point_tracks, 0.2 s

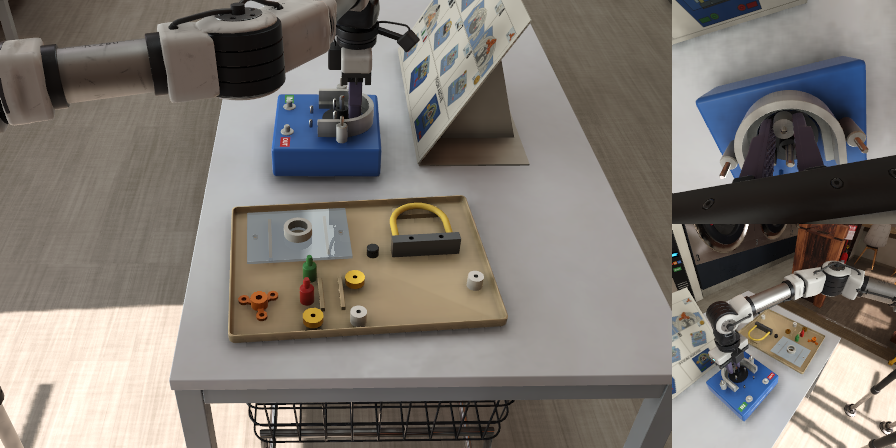R 32 -198 1273, -1 77 64, -1 64 -77, 19. Base. Camera 750, 0 -77 -64
0: (355.5, 40.7, 1.196)
1: (353.7, 100.1, 1.288)
2: (354.0, 112.3, 1.258)
base: (0.000, 0.000, 0.000)

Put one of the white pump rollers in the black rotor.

0: (355.9, 41.4, 1.196)
1: (354.0, 99.2, 1.293)
2: (354.4, 114.8, 1.254)
